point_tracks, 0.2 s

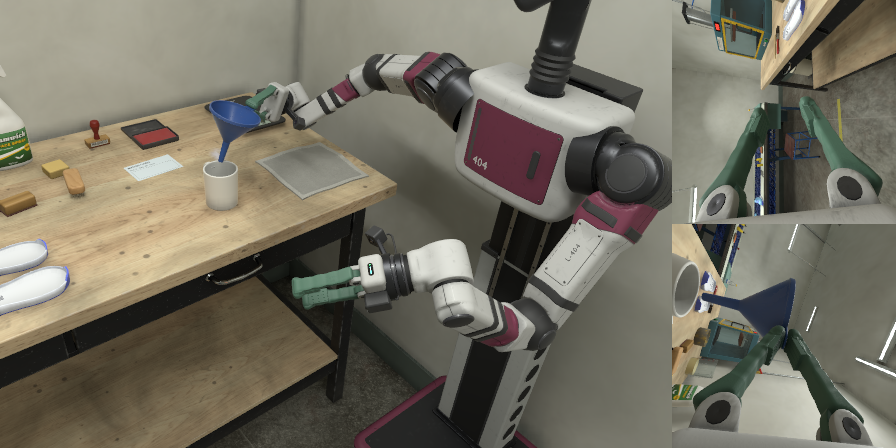R -194 -268 1354, -40 30 -87, 36 -82 -45, 1. L -43 103 880, -97 20 15, 22 41 88, 40. Camera 792, 7 -81 -57
0: (276.0, 100.4, 1.458)
1: (249.5, 110.8, 1.359)
2: (252.2, 102.4, 1.349)
10: (385.1, 276.6, 0.863)
11: (311.7, 297.7, 0.907)
12: (301.1, 285.4, 0.854)

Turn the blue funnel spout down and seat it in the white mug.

0: (274.7, 101.5, 1.458)
1: (248.0, 112.7, 1.360)
2: (250.4, 104.8, 1.350)
10: (385.2, 276.7, 0.862)
11: (311.8, 297.8, 0.907)
12: (301.3, 285.5, 0.854)
